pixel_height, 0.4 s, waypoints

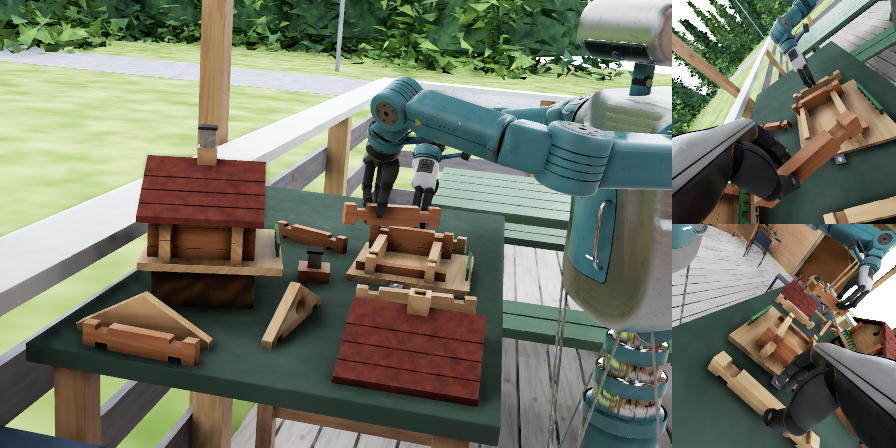R 229 436 1670, 0 100 0, -28 0 -96, 38, tips 15 20 124, 21 73 125, 4 73 125. L 100 328 1320, 0 100 -1, 22 -1 -98, 13, tips 15 -33 124, 21 -61 125, 4 -62 125. Base. Camera 497, 2 27 96, 100 -8 0

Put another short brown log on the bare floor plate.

R422219062500500500499t500499500i500500500m500500500 L389220121500546500487t501487496i499509497m500505498
